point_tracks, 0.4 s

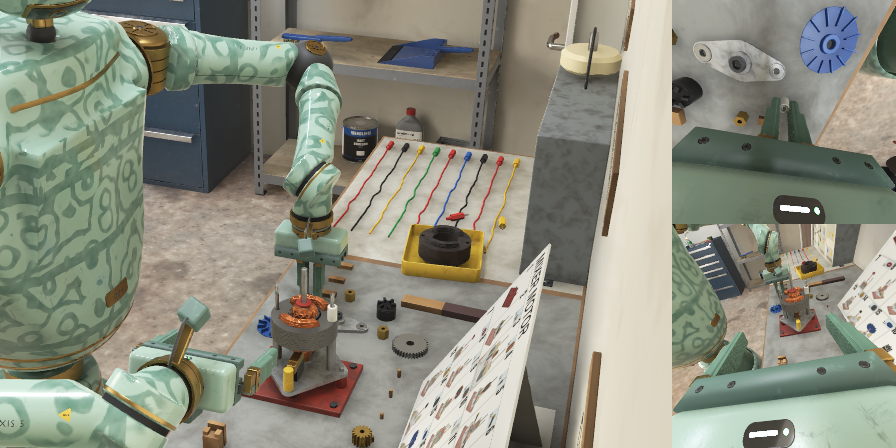R -133 145 1040, 26 -16 95, 96 15 -23, 110. L -42 116 1504, -2 89 46, -95 -16 26, 12. Base. Camera 823, 2 -89 -46
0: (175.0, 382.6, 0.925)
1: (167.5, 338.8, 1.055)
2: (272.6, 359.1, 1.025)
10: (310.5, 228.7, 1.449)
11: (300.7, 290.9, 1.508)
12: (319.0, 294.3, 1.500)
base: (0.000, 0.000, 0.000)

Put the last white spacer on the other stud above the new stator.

0: (175.2, 382.7, 0.925)
1: (167.6, 338.9, 1.055)
2: (272.7, 359.1, 1.025)
10: (309.8, 214.0, 1.432)
11: (303.5, 278.0, 1.490)
12: (315.0, 280.2, 1.484)
